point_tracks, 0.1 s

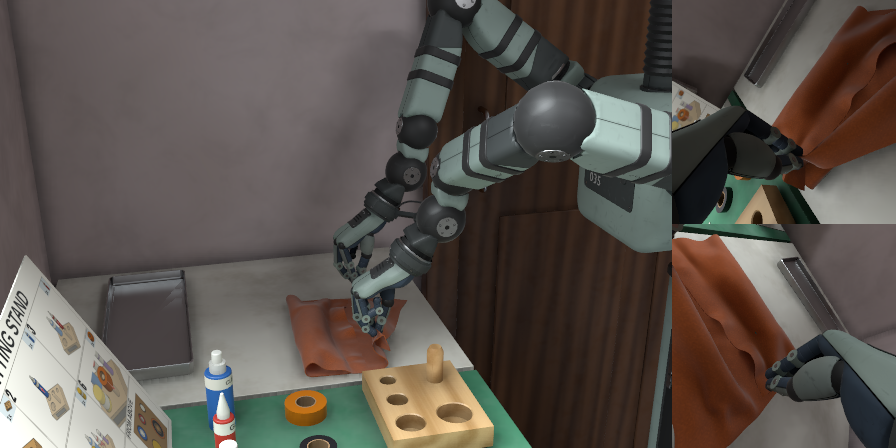R 33 90 1406, 2 93 36, -96 12 -26, 0, tips 12 35 105, 20 42 105, 5 43 106, -8 34 55. L 57 156 1235, 2 94 34, 100 -3 3, 0, tips 12 -32 105, 19 -39 105, 6 -40 106, -8 -36 47. Base. Camera 639, -2 -94 -35
0: (353.1, 210.0, 1.363)
1: (359.4, 274.6, 1.408)
2: (348.4, 276.2, 1.403)
3: (0.012, 0.035, 0.105)
4: (0.020, 0.042, 0.105)
5: (0.005, 0.043, 0.106)
6: (-0.008, 0.034, 0.055)
10: (372.0, 252.2, 1.194)
11: (379.1, 325.4, 1.236)
12: (365.9, 325.9, 1.235)
13: (0.012, -0.032, 0.105)
14: (0.019, -0.039, 0.105)
15: (0.006, -0.040, 0.106)
16: (-0.008, -0.036, 0.047)
base: (0.000, 0.000, 0.000)

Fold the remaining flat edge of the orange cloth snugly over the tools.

0: (371.7, 213.7, 1.363)
1: (384.1, 277.5, 1.411)
2: (358.7, 280.2, 1.402)
3: (0.012, 0.018, 0.105)
4: (0.021, 0.061, 0.107)
5: (0.006, 0.058, 0.106)
10: (372.3, 252.2, 1.194)
11: (379.3, 325.4, 1.235)
12: (366.2, 325.9, 1.234)
13: (0.015, -0.056, 0.095)
14: (0.017, -0.031, 0.101)
15: (0.003, -0.028, 0.099)
